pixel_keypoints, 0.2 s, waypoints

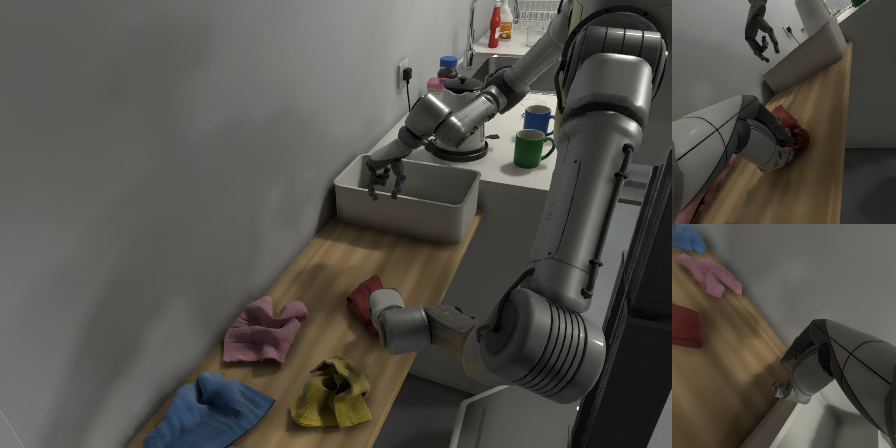R 124 -74 1317, 7 84 54, -100 4 7, 17, tips 15 28 134, 16 75 136, 7 47 80, -11 44 71. L 113 217 1121, 0 60 80, 17 79 -59, 1, tips 17 -43 133, 25 -59 135, 6 -60 134, -11 -61 132. Camera 818, -6 -84 -54

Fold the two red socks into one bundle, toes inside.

R547390501557454500539455501t500500500i500500500m500500499r500500500 L556608500553659496549636504t499509501i499492500m501494501r500496500
